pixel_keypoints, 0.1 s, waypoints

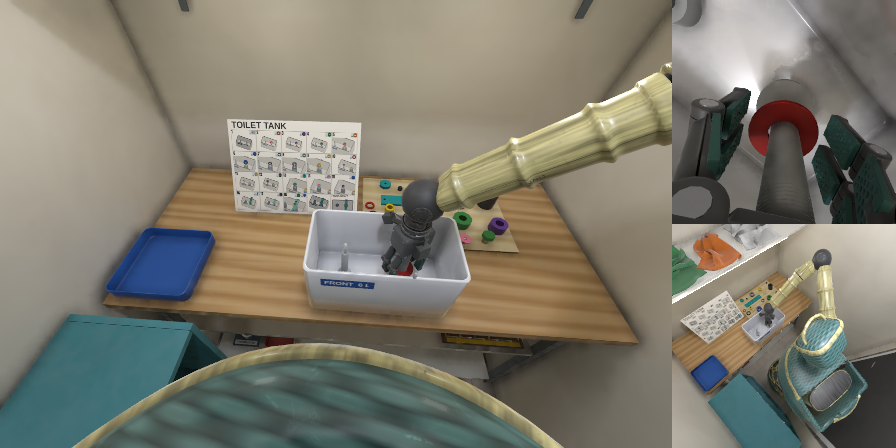R 172 106 714, 0 66 75, 91 -31 27, 68. Base. Camera 703, 0 -66 -75

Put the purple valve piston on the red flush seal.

R575516497551568497579550497 B500500499
